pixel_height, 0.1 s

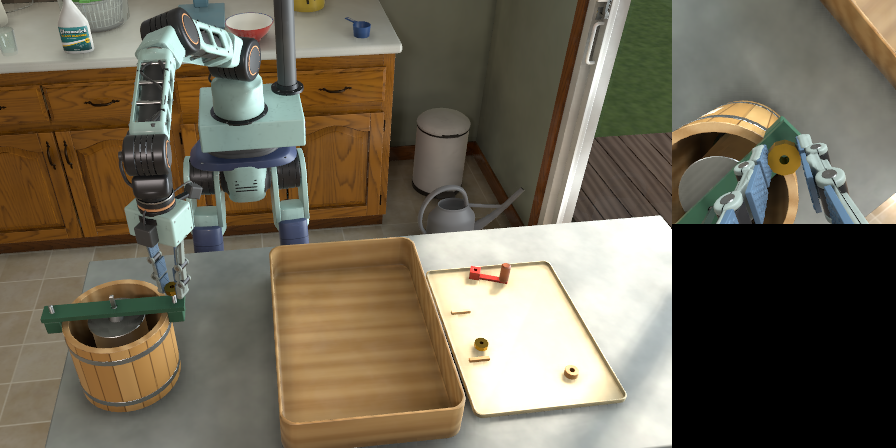R -301 856 930, 0 100 0, 93 0 -37, 27. Base. Camera 1092, 0 61 79, 100 0 0

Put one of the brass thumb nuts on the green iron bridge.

R172286227500500500473 B500500500
